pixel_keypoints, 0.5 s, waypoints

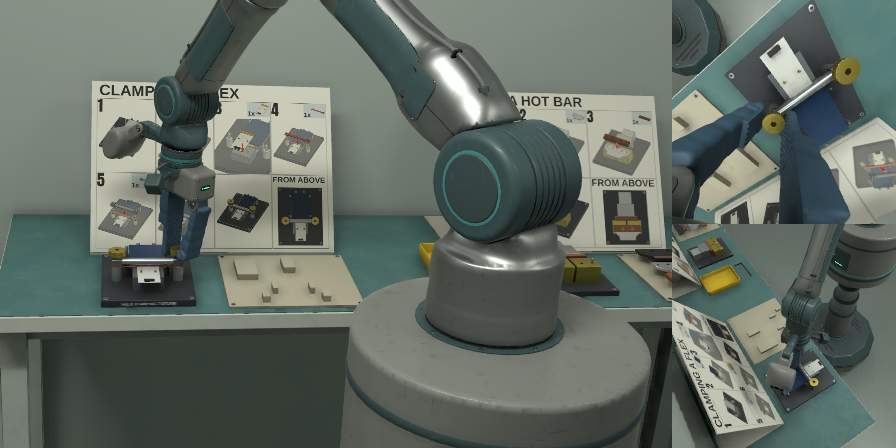R -259 38 1771, -14 91 39, -73 -36 58, 24. Camera 727, 7 -94 -34

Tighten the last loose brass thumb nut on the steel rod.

R346430500341539500352526503
